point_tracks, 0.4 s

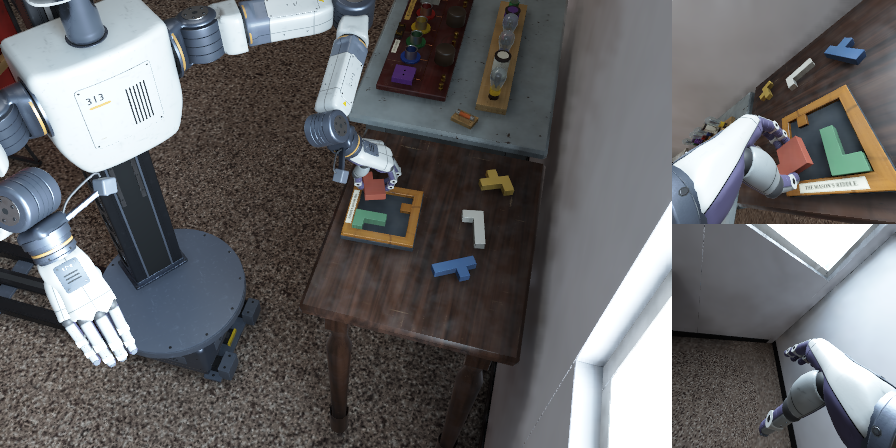R -337 145 998, 0 62 79, 61 62 -49, 96, tips 15 -12 123, 21 106 124, 4 106 125, -13 107 122, -28 104 102. L 87 -91 1522, 0 50 87, -100 7 -4, 42, tips 14 -18 124, 24 -75 126, 7 -75 126, -10 -42 56, -22 -42 51. Camera 1209, 0 -62 -79
0: (84.2, 275.9, 0.904)
1: (91.2, 294.3, 1.026)
2: (126.2, 348.3, 0.970)
3: (0.015, -0.012, 0.123)
4: (0.021, 0.106, 0.124)
5: (0.004, 0.106, 0.125)
6: (-0.013, 0.107, 0.122)
7: (-0.028, 0.104, 0.102)
10: (376.2, 151.8, 1.418)
11: (359.8, 184.0, 1.521)
12: (387.0, 182.0, 1.524)
13: (0.014, -0.018, 0.124)
14: (0.024, -0.075, 0.126)
15: (0.007, -0.075, 0.126)
16: (-0.010, -0.042, 0.056)
17: (-0.022, -0.042, 0.051)

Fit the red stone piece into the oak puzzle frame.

0: (84.3, 275.8, 0.904)
1: (91.3, 294.3, 1.026)
2: (126.4, 348.2, 0.970)
10: (370.0, 160.0, 1.413)
11: (359.3, 189.4, 1.519)
12: (379.9, 192.9, 1.512)
13: (0.016, -0.033, 0.122)
14: (0.023, -0.067, 0.124)
15: (0.006, -0.068, 0.124)
16: (-0.010, -0.043, 0.056)
